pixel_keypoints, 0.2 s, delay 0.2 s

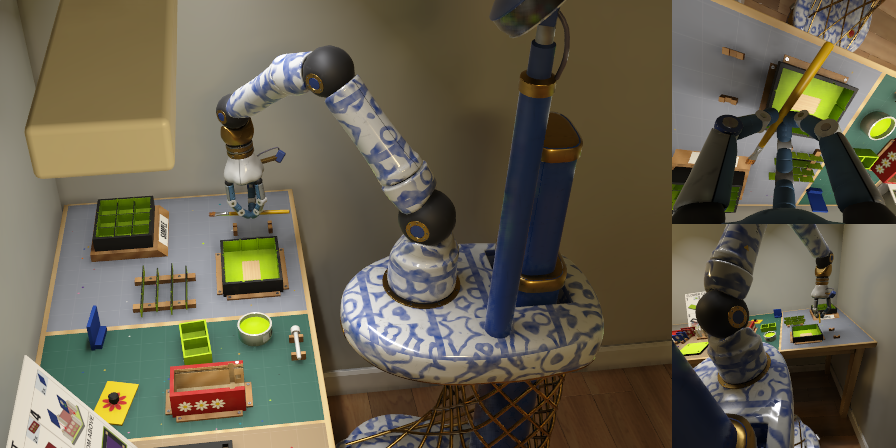R -194 -28 2045, 10 85 52, -8 53 -85, 4, tips 0 -16 147, 6 4 146, -6 4 146. Base. Camera 1331, 1 -80 -60

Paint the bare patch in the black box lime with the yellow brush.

R400436466416512449412516452t500510495i489493493m511493493 B500500500
